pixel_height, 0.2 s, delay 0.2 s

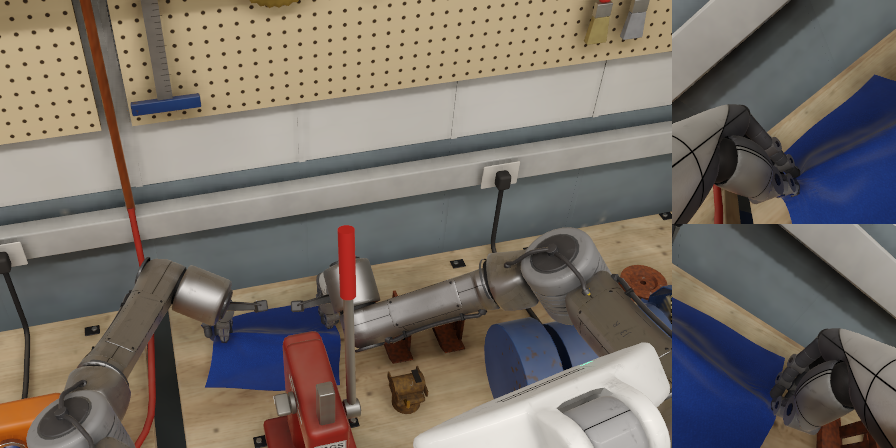R -11 1132 995, -1 100 -1, -15 1 99, 0, tips 18 48 131, 25 59 134, 6 58 134, -11 57 131. L -203 1130 971, 1 100 -1, 17 -1 -99, 0, tips 17 -41 136, 25 -55 136, 7 -54 136, -11 -51 132. Camera 1185, 0 67 74, 100 0 0

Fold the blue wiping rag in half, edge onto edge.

R329318060499500500500t499497503i500497501m500499501r500498500 L222328061499500501500t502482495i498509497m499506497r500500500
